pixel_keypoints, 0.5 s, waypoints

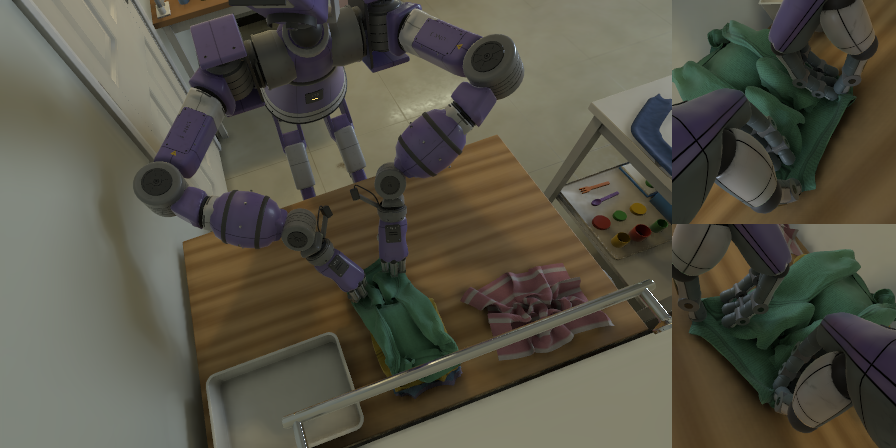R 39 147 905, 12 50 86, 79 48 -38, 0, tips 16 47 118, 20 58 123, 4 61 122, -12 62 121. L 129 93 922, 12 49 86, -2 -87 50, 16, tips 15 -33 123, 21 -62 124, 4 -65 124, -12 -63 121. Base. Camera 872, -11 -49 -86

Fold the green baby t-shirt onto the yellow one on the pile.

R511562502512587502519593502t502512495i500486496m500493500r500493500 L550524502550550498551562507t502477491i499514496m500508499r500505500 B500500500
